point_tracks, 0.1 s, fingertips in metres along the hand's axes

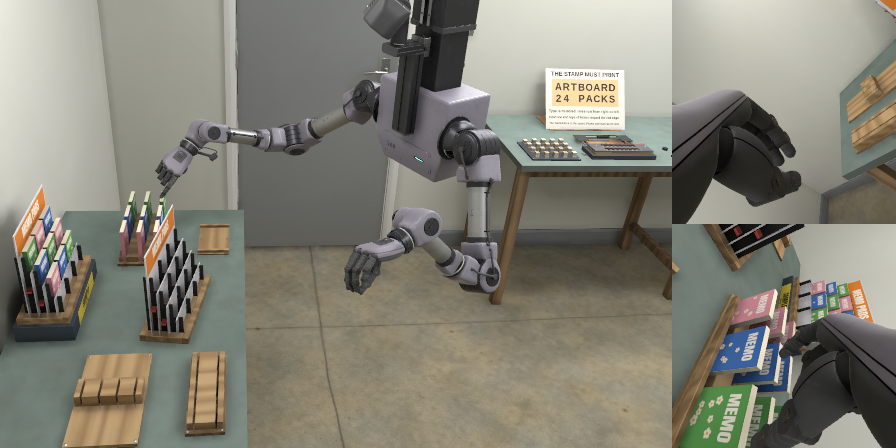R -560 -120 2205, -59 70 41, -14 42 -90, 57, tips 15 -3 125, 25 95 126, 5 44 74, -11 40 66, -27 37 60. L 48 145 1553, -36 93 -4, 78 33 54, 14, tips 15 -32 124, 22 -62 125, 5 -61 125, -12 -62 122, -31 -63 110. Base. Camera 1189, 6 -87 -50
0: (182.8, 159.6, 2.155)
1: (169.0, 182.1, 2.239)
2: (160.3, 190.8, 2.170)
3 thumb: (0.015, -0.003, 0.125)
4 index: (0.025, 0.095, 0.126)
5 middle: (0.005, 0.044, 0.074)
6 ring: (-0.011, 0.040, 0.066)
7 little: (-0.027, 0.037, 0.060)
10: (374.4, 237.6, 1.558)
11: (361.2, 287.9, 1.562)
12: (350.0, 283.8, 1.544)
13 thumb: (0.015, -0.032, 0.124)
14 index: (0.022, -0.062, 0.125)
15 middle: (0.005, -0.061, 0.125)
16 ring: (-0.012, -0.062, 0.122)
17 little: (-0.031, -0.063, 0.110)
base: (0.000, 0.000, 0.000)

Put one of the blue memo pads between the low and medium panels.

0: (183.7, 162.1, 2.193)
1: (164.4, 183.7, 2.263)
2: (159.6, 192.2, 2.194)
3 thumb: (0.015, -0.002, 0.125)
4 index: (0.025, 0.096, 0.126)
6 ring: (-0.011, 0.040, 0.067)
10: (374.3, 237.5, 1.558)
11: (361.2, 287.9, 1.562)
12: (349.8, 283.7, 1.543)
14 index: (0.022, -0.063, 0.125)
17 little: (-0.031, -0.062, 0.109)
